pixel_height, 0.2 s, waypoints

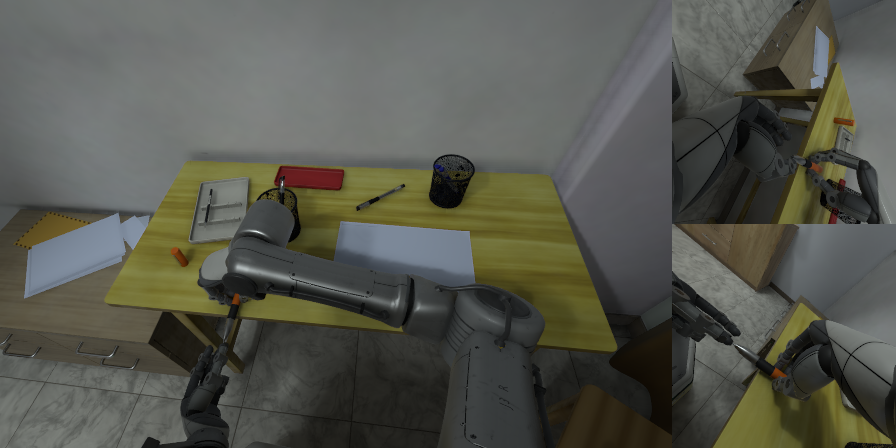R -240 611 309, 0 100 0, -100 0 6, 9, tips 16 33 135, 25 59 135, 5 59 134, -12 69 132. L -254 619 201, 15 0 99, 63 -77 -10, 30, tips 15 -27 134, 26 -73 135, 7 -74 135, -11 -43 71. Base. Camera 627, -4 78 62, 100 6 0

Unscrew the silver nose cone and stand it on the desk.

R228288052500501500492t508541480i495476488m501488493r500500499 L216353008514501587499t500500500i500500500m500500500r500500500 B500500500
